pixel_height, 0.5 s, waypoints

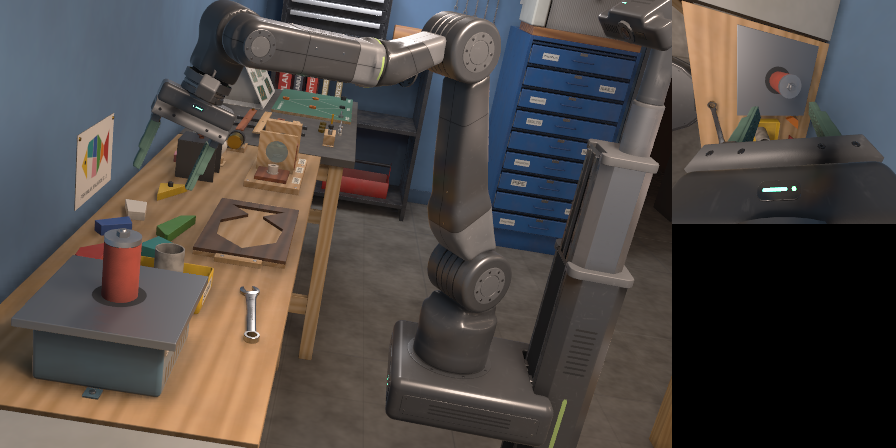R -199 337 1046, -32 94 -14, -92 -34 -20, 70. Base. Camera 648, 5 34 94, 99 -16 0

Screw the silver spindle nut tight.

done
